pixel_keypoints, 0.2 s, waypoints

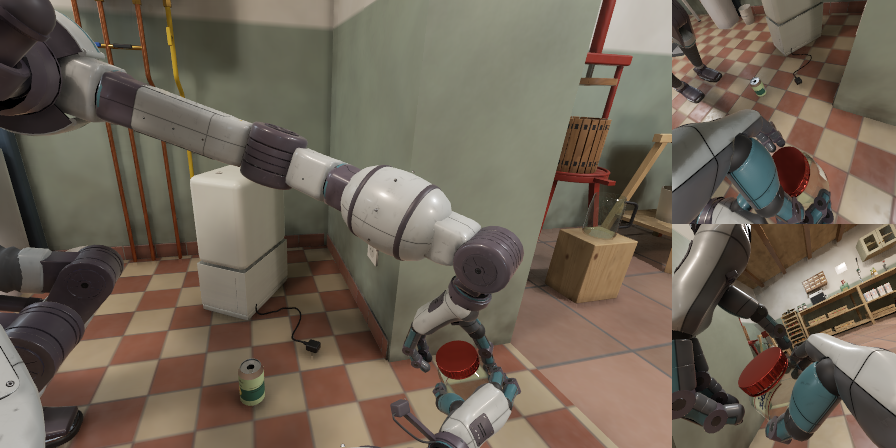R 259 312 685, 15 3 99, 92 -38 -13, 81, tips 21 7 153, 30 108 155, 6 109 154. L 227 256 663, 40 86 32, 84 -20 -51, 96, tips 21 0 153, 30 -116 155, 6 -116 154. Camera 799, 3 -93 -36

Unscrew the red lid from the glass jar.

R644778499608743498649722501t503547492i499469497m501482498 L597626500650698497587698502t500500500i500500500m500500500
